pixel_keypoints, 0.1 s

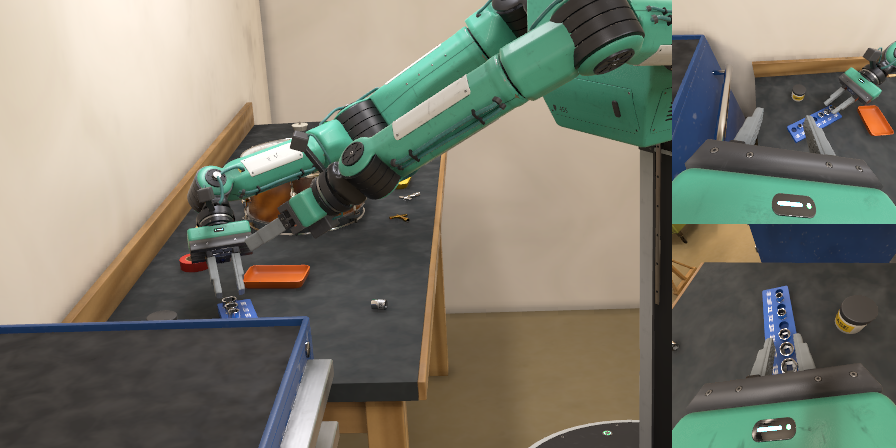R -186 112 1955, 22 83 -51, -97 15 -18, 28. L -109 18 1709, -76 47 44, 37 -24 90, 60. Camera 776, -8 -94 -32

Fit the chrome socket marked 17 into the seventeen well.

R390473496421557498376564497 L487459500
